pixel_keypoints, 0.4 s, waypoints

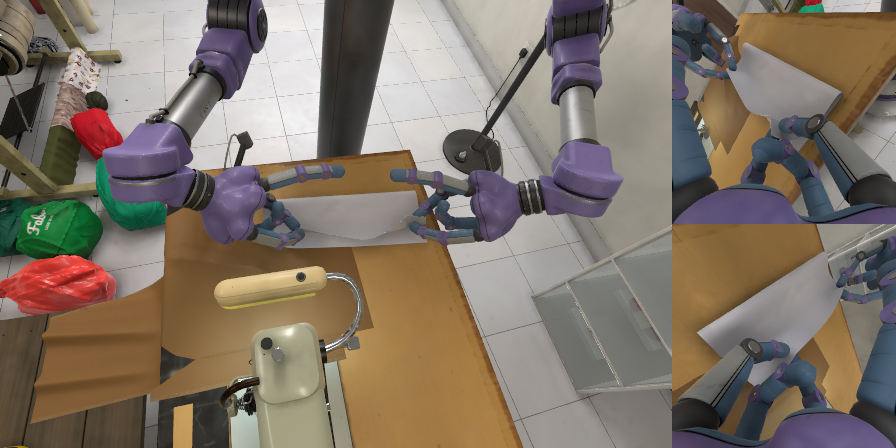R -80 4 644, 67 28 68, 33 71 -62, 0, tips 0 -2 174, 140 0 161, -2 15 180, 26 0 114. L 165 -11 675, -84 18 51, 13 -86 50, 0, tips 0 3 175, 140 0 160, 0 -15 180, 26 0 113. Camera 1374, 8 -48 -87

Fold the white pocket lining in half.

R404478520456502517459514518t500502499i500500500m501497499r500500500 L642479518579490517579503517t500497498i500500501m500503499r500500500
